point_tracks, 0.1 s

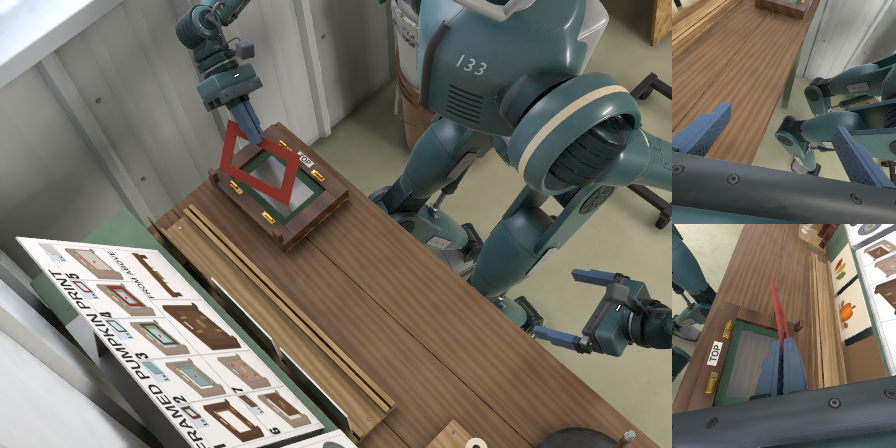R -138 -151 1408, 46 88 12, -50 37 -79, 2. L 351 124 1265, -64 -12 76, 60 -70 39, 110. Base. Camera 1307, -9 -47 -88
0: (222.2, 73.3, 1.393)
1: (259.0, 134.0, 1.417)
2: (251.6, 137.7, 1.399)
10: (631.8, 318.8, 1.174)
11: (581.0, 272.7, 1.291)
12: (540.3, 334.4, 1.240)
base: (0.000, 0.000, 0.000)

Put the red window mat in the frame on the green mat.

0: (233.7, 72.6, 1.421)
1: (269.0, 132.6, 1.441)
2: (262.8, 135.4, 1.424)
10: (631.7, 318.8, 1.174)
11: (580.9, 272.7, 1.291)
12: (540.2, 334.4, 1.240)
